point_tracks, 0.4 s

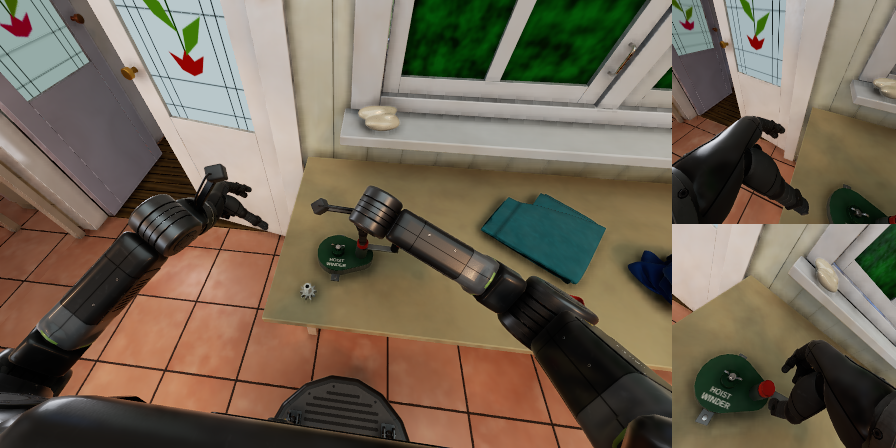R 70 18 672, 0 62 79, 18 -77 61, 27, tips 15 18 124, 15 76 125, 6 44 74, -10 40 66, -21 39 60. L -186 -37 608, 55 21 81, 51 67 -53, 96, tips 15 12 123, 24 -105 124, 6 -106 125, -10 -40 66, -21 -39 60. Base. Head 7 51. Camera 680, 0 -62 -79
0: (367.8, 196.7, 0.578)
1: (362.0, 237.9, 0.658)
2: (364.2, 222.8, 0.687)
3: (0.015, 0.018, 0.124)
4: (0.015, 0.076, 0.125)
5: (0.006, 0.044, 0.074)
6: (-0.010, 0.040, 0.066)
7: (-0.021, 0.039, 0.060)
10: (201.7, 189.7, 0.512)
11: (261.9, 223.8, 0.578)
12: (243.7, 190.6, 0.639)
13: (0.015, 0.012, 0.123)
14: (0.024, -0.105, 0.124)
15: (0.006, -0.106, 0.125)
16: (-0.010, -0.040, 0.066)
17: (-0.021, -0.039, 0.060)
base: (0.000, 0.000, 0.000)
head: (0.121, 0.889)

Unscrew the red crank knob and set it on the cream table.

0: (366.2, 209.1, 0.611)
1: (360.9, 247.0, 0.691)
2: (363.1, 232.1, 0.720)
3: (0.015, 0.017, 0.124)
4: (0.015, 0.077, 0.125)
5: (0.006, 0.043, 0.074)
6: (-0.011, 0.040, 0.066)
7: (-0.021, 0.039, 0.059)
10: (201.8, 189.9, 0.511)
11: (261.9, 224.1, 0.578)
12: (243.7, 190.8, 0.639)
14: (0.023, -0.106, 0.124)
head: (0.119, 0.889)
